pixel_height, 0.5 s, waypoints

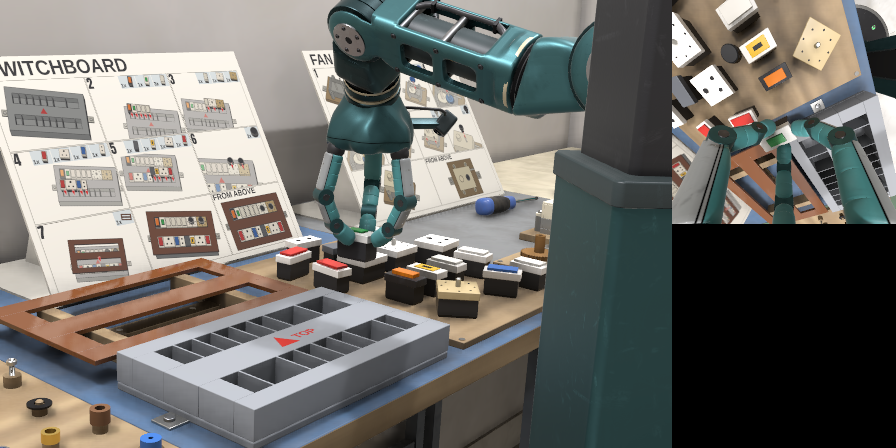R 43 249 1006, 0 100 1, -15 1 -99, 22, tips 0 -20 152, 16 9 151, -17 10 152. Base. Camera 340, 1 23 97, 100 -4 0

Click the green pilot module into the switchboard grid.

R297254090499501499485t500512494i487492493m515490492 B500500500
